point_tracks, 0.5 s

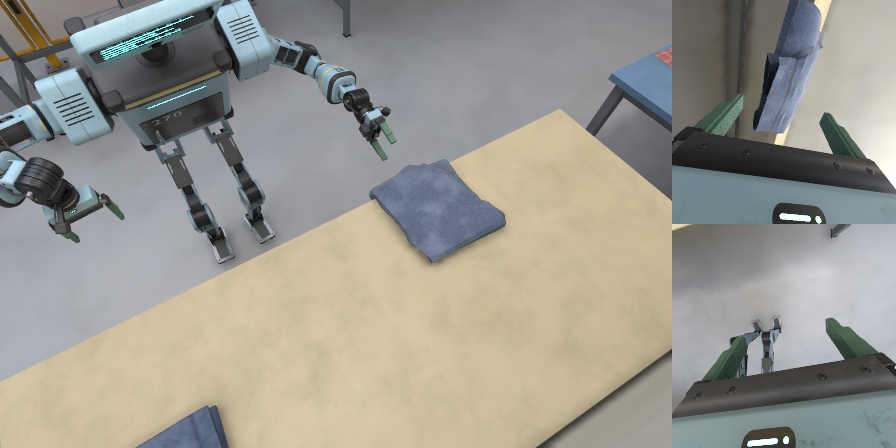R -614 6 1050, 9 49 87, -85 49 -19, 110. L 172 -251 1356, 49 84 -21, 11 -31 -95, 108. Base. Camera 1058, -3 -51 -86
0: (65.9, 200.2, 0.946)
1: (120.6, 213.0, 1.063)
2: (72.1, 237.7, 1.038)
10: (368.3, 119.3, 1.382)
11: (391.4, 138.1, 1.296)
12: (382.4, 156.6, 1.417)
base: (0.000, 0.000, 0.000)

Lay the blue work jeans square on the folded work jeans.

0: (66.0, 200.2, 0.946)
1: (120.7, 213.0, 1.063)
2: (72.2, 237.7, 1.038)
10: (372.8, 131.3, 1.401)
11: (395.6, 147.3, 1.306)
12: (388.1, 167.7, 1.424)
